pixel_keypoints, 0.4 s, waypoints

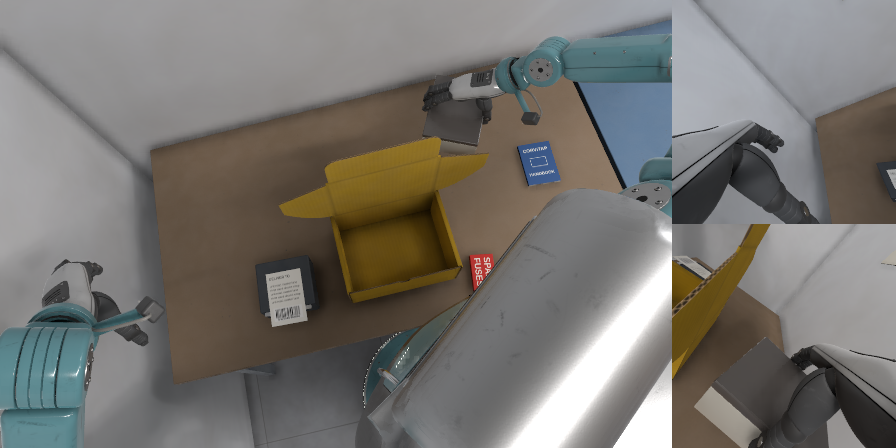R 255 -232 1026, -2 29 96, -97 -24 5, 96, tips 16 -10 122, 21 115 118, 4 112 123. L -286 104 633, 10 32 94, 67 68 -30, 96, tips 15 12 123, 21 -106 124, 4 -106 125. Base. Camera 1096, -10 -32 -94

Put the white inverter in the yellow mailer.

R636284498646342499595325498t498526503i500476507m500484502 L220590500 B468467457
